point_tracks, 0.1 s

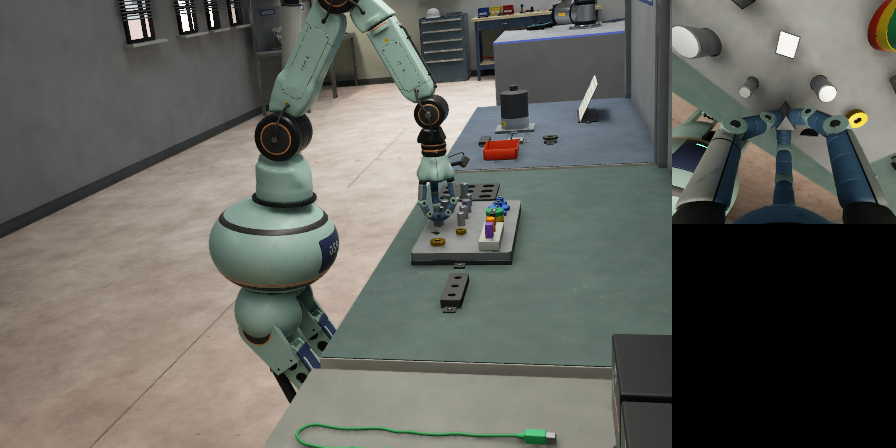R 248 -24 1836, 10 95 29, 0 29 -96, 8, tips 0 -10 146, 11 7 145, -10 6 145. Base. Camera 572, -11 -95 -29
0: (433.9, 165.4, 1.801)
1: (436.2, 211.8, 1.849)
2: (437.7, 214.9, 1.823)
3: (0.000, -0.010, 0.146)
4: (0.011, 0.007, 0.145)
5: (-0.010, 0.006, 0.145)
base: (0.000, 0.000, 0.000)

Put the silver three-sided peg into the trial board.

0: (433.9, 165.9, 1.802)
1: (436.4, 212.7, 1.846)
2: (437.4, 215.0, 1.827)
3: (0.000, -0.010, 0.145)
5: (-0.009, 0.005, 0.145)
